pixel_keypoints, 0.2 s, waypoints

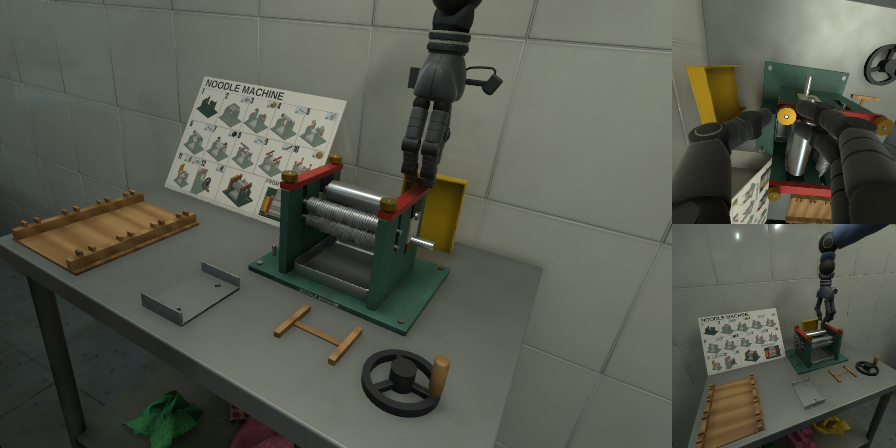R 148 -91 681, -9 91 41, -45 33 -83, 29, tips 0 -27 177, 15 25 178, -15 25 178. Camera 1193, 8 -91 -42

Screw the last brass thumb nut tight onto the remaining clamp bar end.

R601304499580408503595423495t500501500i500501500m500500500
